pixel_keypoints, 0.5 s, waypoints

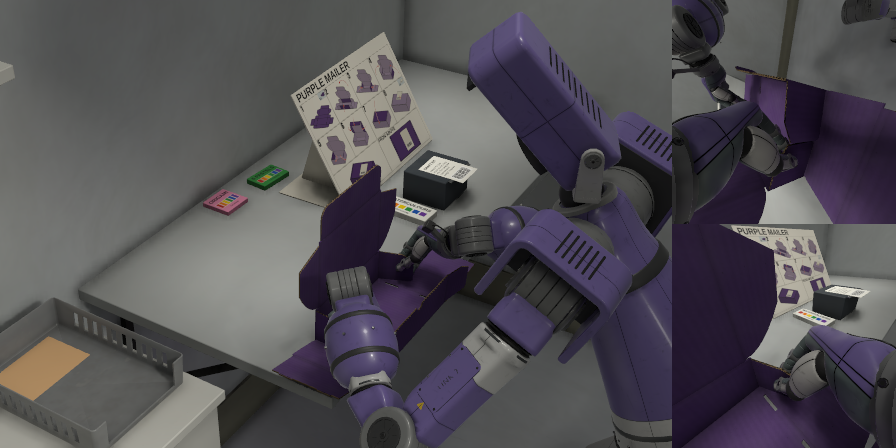R 135 83 2139, -60 65 47, 3 -57 82, 0, tips 17 40 124, 20 52 125, 4 52 124, -13 50 121. L 7 193 1948, -51 45 73, -76 16 -63, 0, tips 20 -38 125, 21 -55 126, 5 -50 122, -9 -35 112. Base. Camera 1273, 0 -84 -54

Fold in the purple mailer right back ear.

R601508503564571503564562503t503533482i499481491m501492496r501496498 L537616502493658497513649506t495515499i500485499m499482503r497465508 B500500500
